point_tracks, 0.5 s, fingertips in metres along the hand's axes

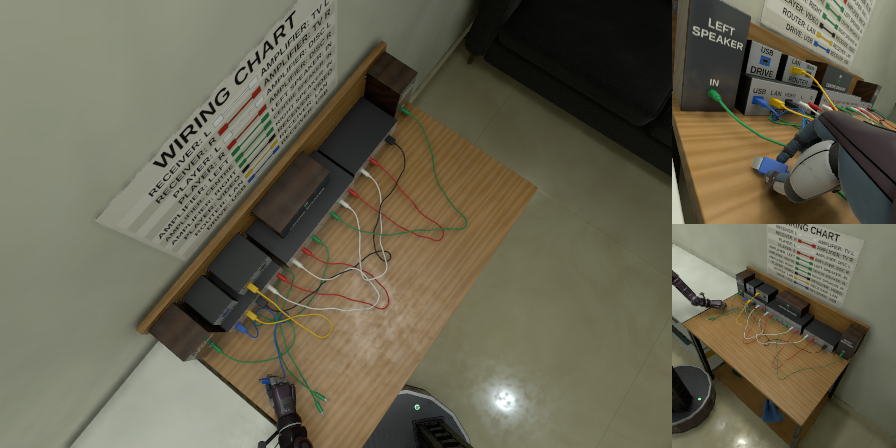R -185 440 1153, -48 -14 87, 5 -99 -14, 3, tips 16 30 104, 13 55 106, 6 36 58, -8 34 52, -18 34 46. Base. Camera 1240, 0 -24 -97
0: (284.5, 404.7, 1.049)
1: (268.1, 386.0, 1.155)
2: (268.3, 378.3, 1.152)
3 thumb: (0.016, 0.030, 0.104)
4 index: (0.013, 0.055, 0.106)
5 middle: (0.006, 0.036, 0.058)
6 ring: (-0.008, 0.034, 0.052)
7 little: (-0.018, 0.034, 0.046)
base: (0.000, 0.000, 0.000)

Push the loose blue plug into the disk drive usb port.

0: (284.4, 395.0, 1.050)
1: (267.8, 384.5, 1.154)
2: (268.2, 377.0, 1.156)
3 thumb: (0.013, 0.035, 0.104)
4 index: (0.013, 0.054, 0.105)
5 middle: (0.005, 0.036, 0.063)
6 ring: (-0.008, 0.034, 0.056)
7 little: (-0.018, 0.033, 0.050)
